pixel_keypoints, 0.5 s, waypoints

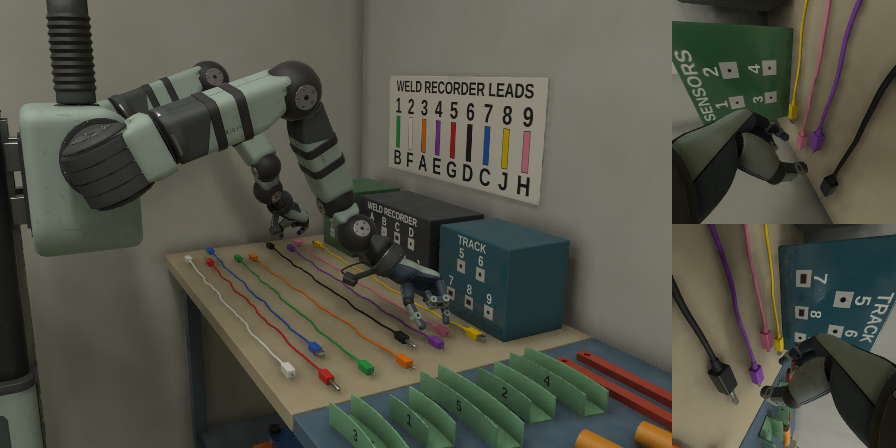R 170 168 1088, 29 88 -37, 89 -11 44, 23, tips 13 14 105, 13 64 105, 5 37 62, -9 34 55. L -119 23 1647, -28 60 75, -90 12 -43, 24, tips 13 -14 104, 13 -64 105, 5 -36 62, -9 -34 56. Base. Camera 466, 0 -97 -24

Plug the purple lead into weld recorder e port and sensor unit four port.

R574576499590673500605667495t500509500i500492500m500500499r500500500 L466492503450535504460533501t500491500i500508500m500500499r500500500 B500500500
